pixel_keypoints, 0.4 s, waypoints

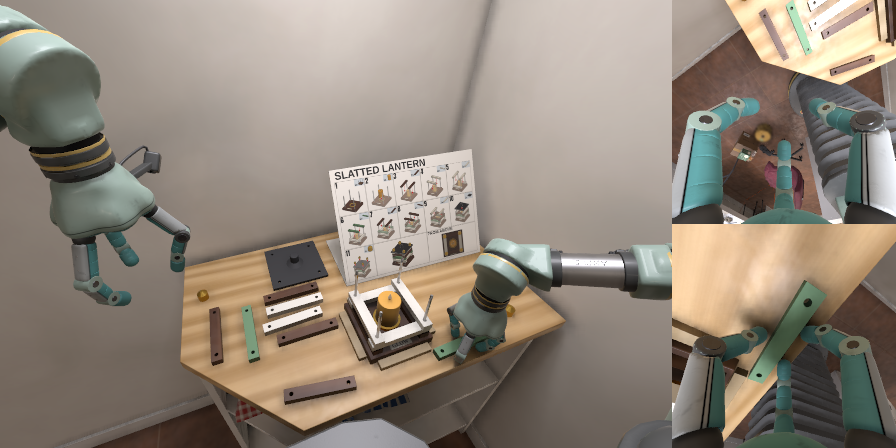R 277 257 628, 0 79 61, 36 57 -74, 44, tips 0 -30 146, 26 15 146, -26 15 146. L -257 62 390, 0 79 61, 93 -22 29, 63, tips 0 40 147, 35 -20 147, -34 -20 147. Base. Camera 604, 0 -79 -61

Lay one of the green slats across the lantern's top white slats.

R645626500623667483633688518t500509500i491496500m509494500 L263453500343555502269582499t500501500i500500500m500500500 B500500500
